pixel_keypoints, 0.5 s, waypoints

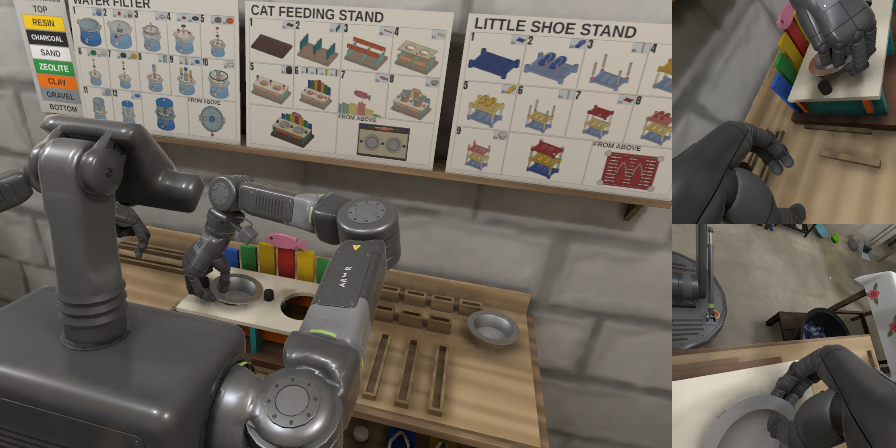R -248 140 1001, 14 75 64, -85 43 -31, 13, tips 14 32 124, 23 59 125, 5 60 125, -10 41 57, -22 40 52. L -455 64 1043, -3 88 47, -88 20 -44, 38, tips 15 -20 124, 23 -73 125, 7 -73 126, -10 -40 66, -21 -40 60. Base. Camera 1510, 3 -88 -47

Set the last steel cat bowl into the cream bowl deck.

R359530493391583497366602490t500489500i500512500m501512500r500499506l501499505 L279468500275547500304538500t500501500i500500500m500500500l499500500 B500500500
